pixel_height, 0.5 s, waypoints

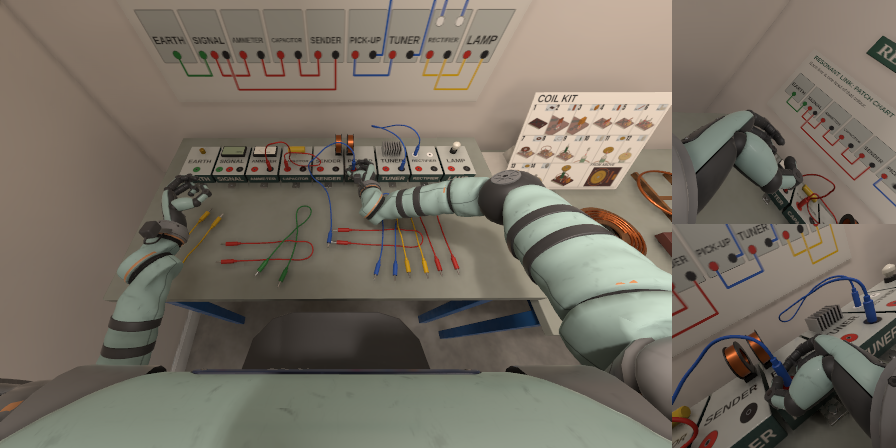R 50 528 524, -68 28 67, 70 0 71, 6, tips 18 26 89, 15 51 91, 5 38 53. L -290 378 329, 65 0 76, 76 0 -65, 11, tips 15 -23 90, 14 -57 91, 5 -37 62. Base. Head 0 55. Camera 577, 0 87 50, 100 0 0

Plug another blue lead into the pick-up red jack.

R351165051500500500506t497496501i500505500m500500513 L203180199500500500501t500500500i499499500m500500499 B500500500 E500499
